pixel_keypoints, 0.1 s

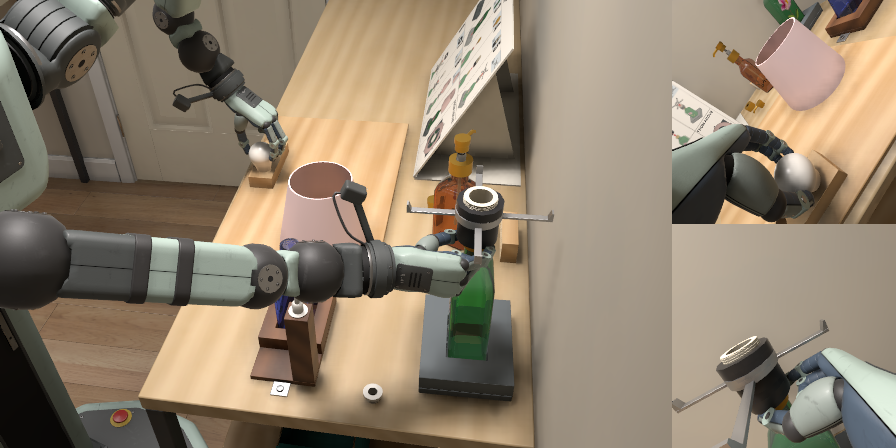R 164 22 831, 67 -33 67, 74 41 -54, 15, tips 13 21 104, 13 58 105, 6 38 52, -8 37 47. L -135 -131 1254, 7 77 63, -93 -19 32, 38, tips 13 -14 104, 20 -65 105, 5 -65 105, -8 -34 52. Base. Camera 1545, -5 -77 -64

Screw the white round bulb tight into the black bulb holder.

R576584500629521496643532505t505540480i507461478m500500500r500500500 L414292494413378492435384496t501486498i499507499m500506499r500500499 B500500500
